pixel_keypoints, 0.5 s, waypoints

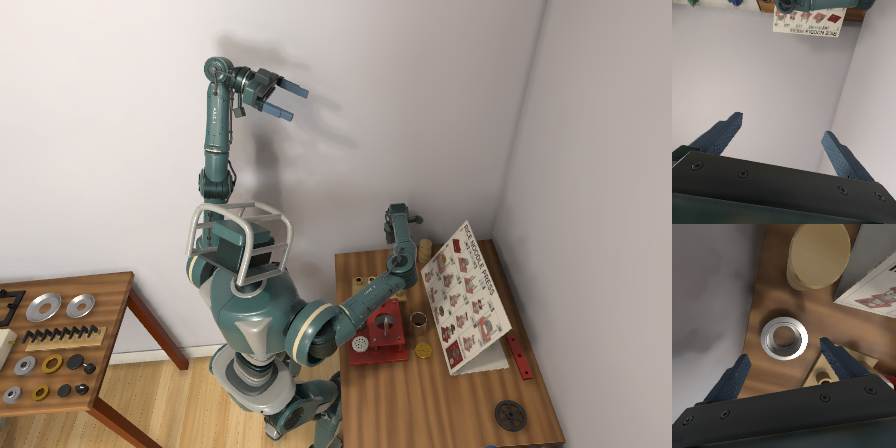R 237 98 1725, 10 67 74, 53 59 -61, 96. L -100 -301 1128, 92 40 3, 26 -66 70, 110. Base. Camera 2212, -10 -67 -73

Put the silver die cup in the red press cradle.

R560519521551534520570562521 L416291500 B500500500
